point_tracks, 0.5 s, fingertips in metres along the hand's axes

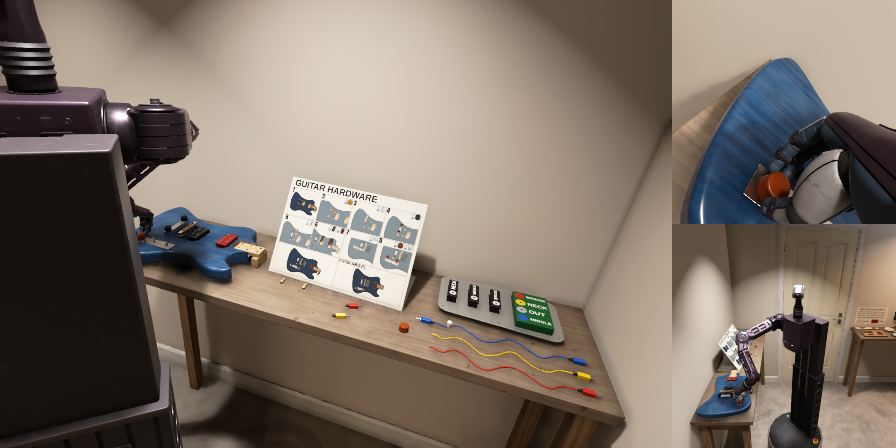R -608 29 1170, -7 90 44, 33 -39 86, 19, tips 10 22 105, 21 53 105, 6 56 106, -8 36 48, -18 35 44. Base. Camera 657, 7 -90 -44
0: (132.8, 196.6, 1.117)
1: (134.2, 235.1, 1.153)
2: (144.0, 229.8, 1.187)
3 thumb: (0.010, 0.022, 0.105)
4 index: (0.021, 0.053, 0.105)
5 middle: (0.006, 0.056, 0.106)
6 ring: (-0.008, 0.036, 0.048)
7 little: (-0.018, 0.035, 0.044)
base: (0.000, 0.000, 0.000)

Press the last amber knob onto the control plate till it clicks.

0: (133.2, 196.2, 1.117)
1: (133.0, 235.5, 1.147)
2: (146.0, 228.7, 1.192)
3 thumb: (0.012, 0.017, 0.105)
4 index: (0.020, 0.062, 0.105)
5 middle: (0.005, 0.061, 0.105)
6 ring: (-0.008, 0.034, 0.052)
7 little: (-0.018, 0.034, 0.048)
